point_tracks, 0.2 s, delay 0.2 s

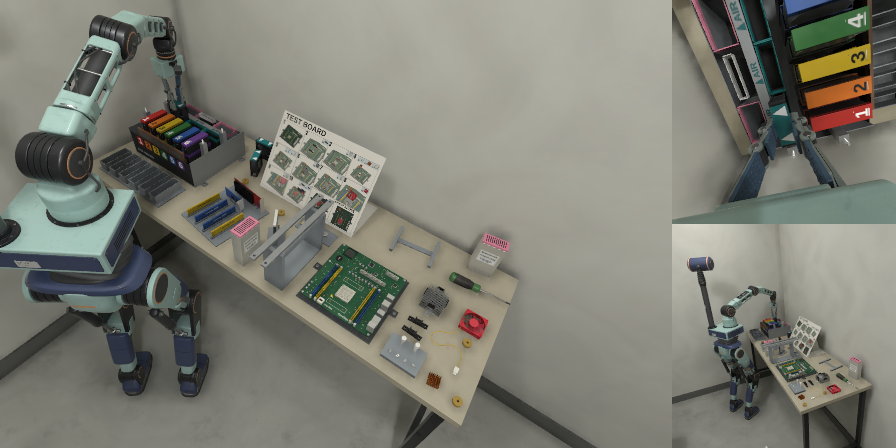R -622 -473 1485, -11 68 73, -56 57 -61, 24. Base. Camera 1009, 11 -67 -73
0: (169.2, 72.1, 1.397)
1: (180.1, 99.7, 1.498)
2: (171.0, 103.9, 1.472)
base: (0.000, 0.000, 0.000)

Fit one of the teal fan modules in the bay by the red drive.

0: (170.8, 79.2, 1.418)
1: (180.6, 106.4, 1.516)
2: (173.5, 109.8, 1.495)
